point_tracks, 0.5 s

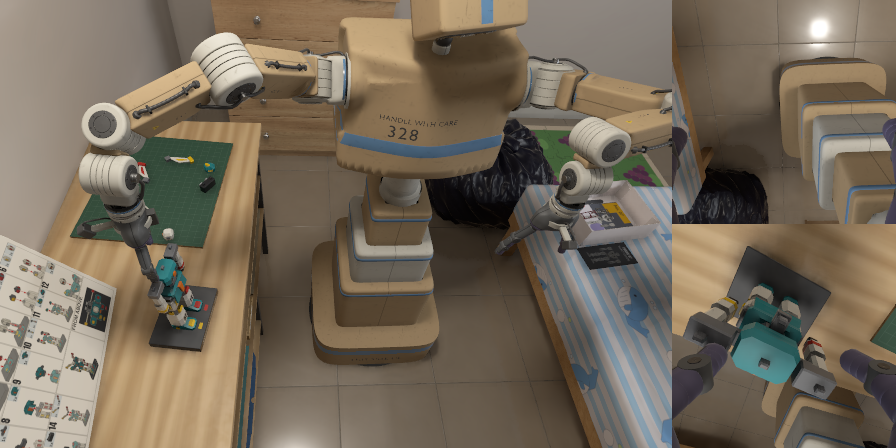R -369 67 866, -7 61 79, -35 -75 55, 75, tips 0 -46 146, 0 46 146. L 447 57 992, -7 61 79, -100 1 -9, 126, tips 0 75 146, 0 -74 147. Base. Camera 1784, 7 -61 -79
0: (131.6, 219.5, 0.771)
1: (152.8, 276.3, 0.840)
2: (147.2, 238.1, 0.893)
3: (0.000, -0.046, 0.146)
4: (0.000, 0.046, 0.146)
10: (555.5, 215.4, 0.897)
11: (500.1, 248.5, 0.985)
12: (561.3, 247.7, 0.998)
13: (0.000, 0.075, 0.146)
14: (0.000, -0.074, 0.147)
base: (0.000, 0.000, 0.000)

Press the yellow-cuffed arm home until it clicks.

0: (133.7, 223.5, 0.780)
1: (154.5, 279.4, 0.849)
2: (148.8, 241.3, 0.901)
10: (555.3, 215.5, 0.897)
11: (500.0, 248.6, 0.986)
12: (561.2, 247.7, 0.999)
